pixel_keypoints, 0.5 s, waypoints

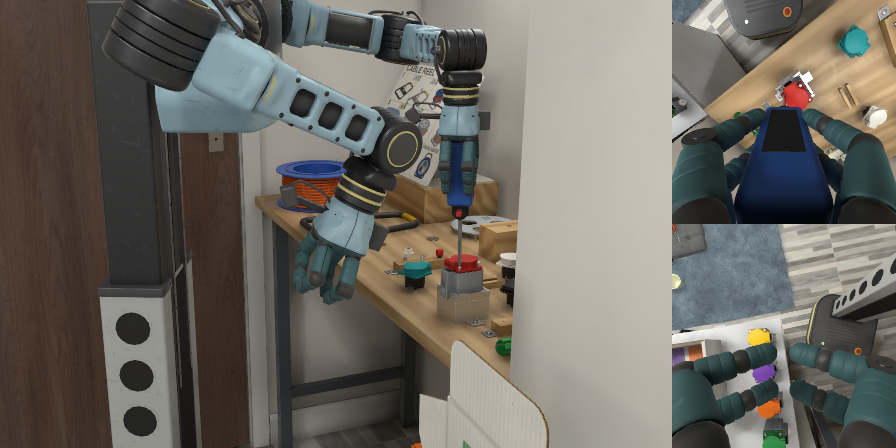R -34 95 1046, -43 89 17, -17 -27 95, 9, tips 19 -13 109, 19 12 109, -19 13 109, -19 -13 109. L 207 -69 1418, 2 96 28, 26 -27 93, 32, tips 19 24 130, 19 -24 130, -19 -25 130, -19 26 131. Base. Camera 575, -1 -96 -28

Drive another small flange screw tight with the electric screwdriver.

R514484500t500500500i500500500m500500500r500500500 L624336497624437494621446503t499477492i504536482m504538482r504460480 B500500500
